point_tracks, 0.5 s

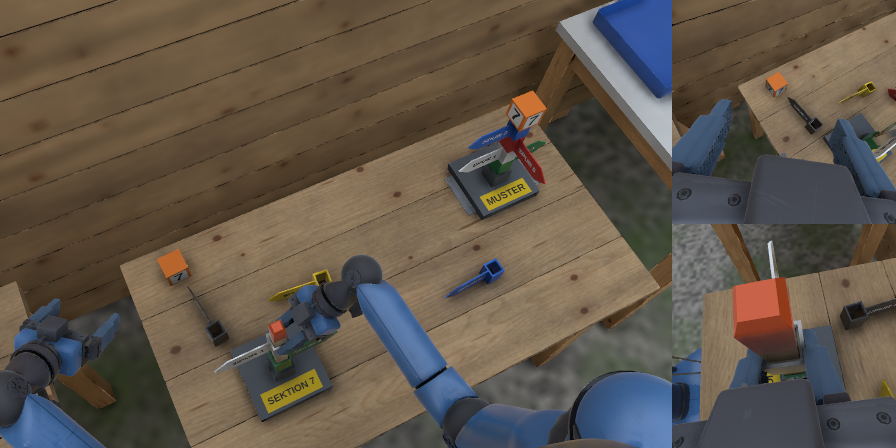R -107 224 1314, -69 59 42, -45 -80 38, 35. L -418 154 1121, 15 -37 91, 97 22 -7, 94. Base. Camera 1504, 4 -45 -89
0: (321.9, 305.2, 1.263)
1: (285.9, 350.9, 1.303)
2: (273.9, 326.1, 1.324)
10: (42.7, 355.8, 1.011)
11: (115.1, 323.8, 1.116)
12: (50.1, 307.7, 1.125)
base: (0.000, 0.000, 0.000)

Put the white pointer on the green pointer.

0: (321.7, 315.9, 1.317)
1: (283.5, 351.5, 1.364)
2: (279.3, 342.8, 1.372)
10: (42.6, 355.9, 1.011)
11: (115.1, 323.8, 1.116)
12: (50.1, 307.7, 1.125)
